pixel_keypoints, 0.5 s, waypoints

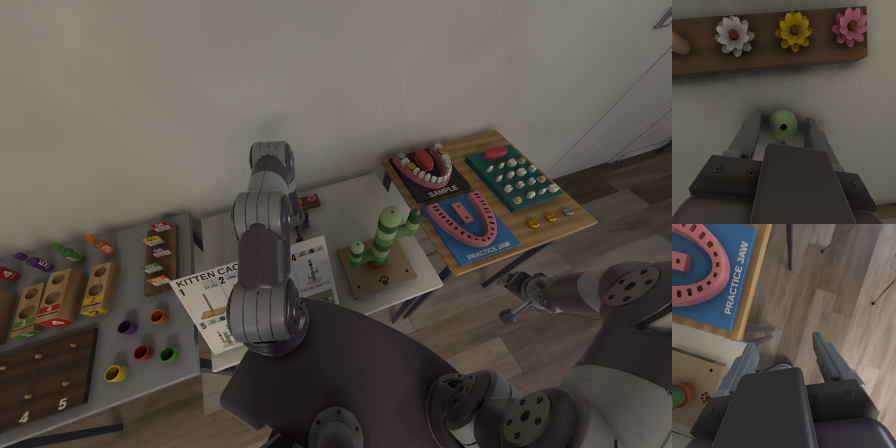R 492 184 680, 31 24 92, 71 58 -39, 78. L -151 5 1034, -3 19 98, 100 -5 4, 60. Base. Head 25 57. Camera 888, 0 -55 -84

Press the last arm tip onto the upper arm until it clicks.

R698600500 L459491500465500499460500501 B500500500
